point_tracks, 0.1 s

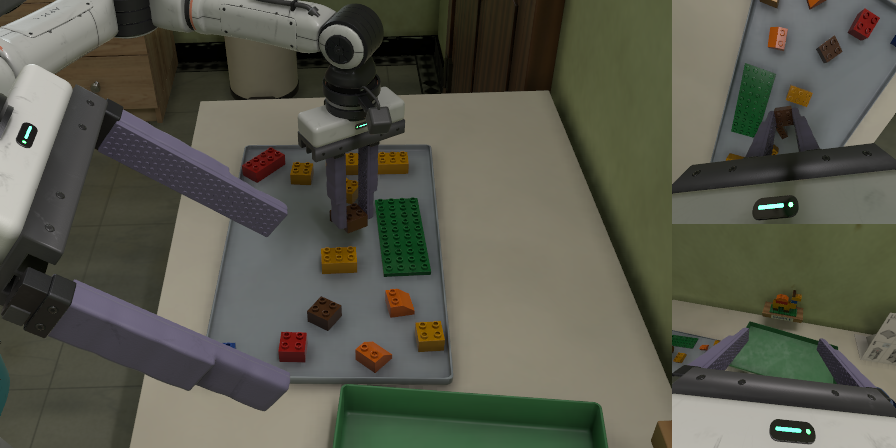R -43 38 479, 80 43 42, 5 64 -77, 128. L 22 -16 1122, 2 77 63, -87 32 -37, 30. Base. Camera 774, -3 -77 -64
0: (64.7, 195.6, 0.429)
1: (261.3, 208.2, 0.536)
2: (257.4, 390.5, 0.422)
10: (350.9, 136.7, 1.046)
11: (335.2, 217.3, 1.113)
12: (367.5, 205.4, 1.131)
base: (0.000, 0.000, 0.000)

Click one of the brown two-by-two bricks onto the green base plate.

0: (65.1, 196.1, 0.429)
1: (261.6, 208.5, 0.536)
2: (257.8, 391.1, 0.422)
10: (379.3, 121.0, 1.075)
11: (364.4, 196.9, 1.148)
12: (392.8, 191.9, 1.155)
